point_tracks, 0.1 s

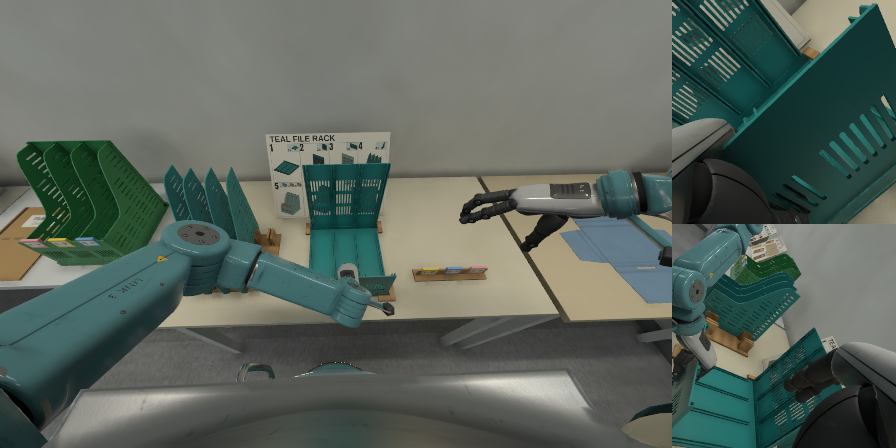R 298 14 417, -15 51 84, -88 -47 13, 96, tips 15 -12 123, 21 106 124, 4 106 125. L 36 186 646, 0 61 79, 5 79 -61, 0, tips 15 -39 124, 23 -51 125, 4 -52 125. Base. Camera 681, 0 -60 -80
0: (559.3, 189.1, 0.316)
1: (525.6, 245.4, 0.410)
2: (465.5, 216.0, 0.424)
3: (0.015, -0.012, 0.123)
4: (0.021, 0.106, 0.124)
5: (0.004, 0.106, 0.125)
10: (349.6, 268.9, 0.551)
11: (347.8, 291.0, 0.640)
12: (347.2, 284.3, 0.652)
13: (0.015, -0.039, 0.124)
14: (0.023, -0.051, 0.125)
15: (0.004, -0.052, 0.125)
base: (0.000, 0.000, 0.000)

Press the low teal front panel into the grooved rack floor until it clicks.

0: (559.0, 188.9, 0.316)
1: (525.4, 245.2, 0.410)
2: (465.3, 215.8, 0.425)
10: (349.3, 269.2, 0.551)
11: (347.5, 291.3, 0.640)
12: (346.9, 284.6, 0.652)
13: (0.017, -0.057, 0.117)
14: (0.020, -0.039, 0.120)
15: (0.004, -0.046, 0.123)
